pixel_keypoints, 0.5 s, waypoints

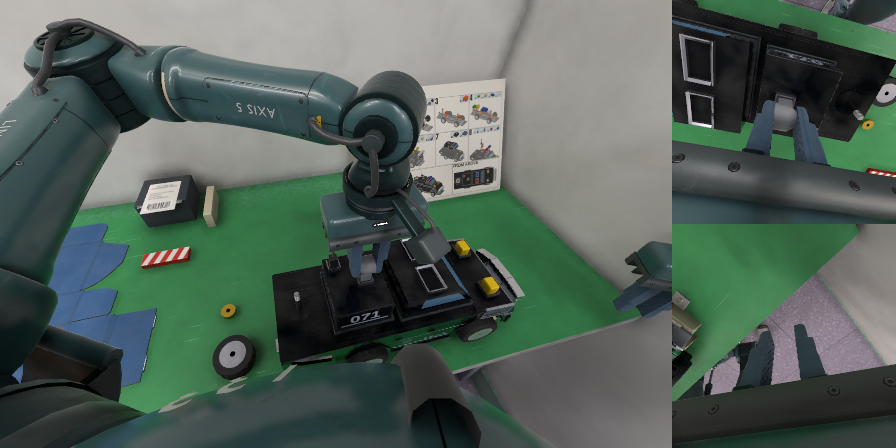R 476 130 429, 1 69 72, 96 19 -19, 23. L 42 57 377, 0 69 72, -97 17 -16, 21. Base. Head 16 46. Camera 512, 0 -70 -72

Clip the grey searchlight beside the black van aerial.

R864553501 L536479543521571537534568528 B500500500 E499500
